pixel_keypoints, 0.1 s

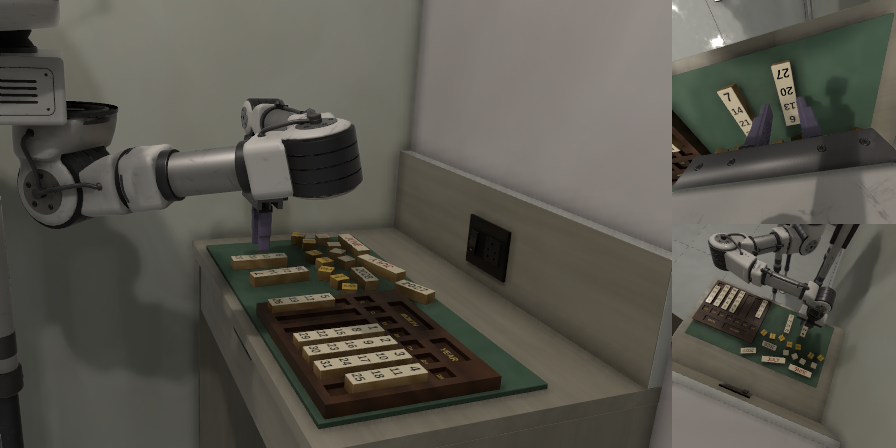R -137 31 1222, -5 96 28, -35 -28 89, 34. Camera 437, 5 -96 -28

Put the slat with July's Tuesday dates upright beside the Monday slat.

R425430505427533506420519505
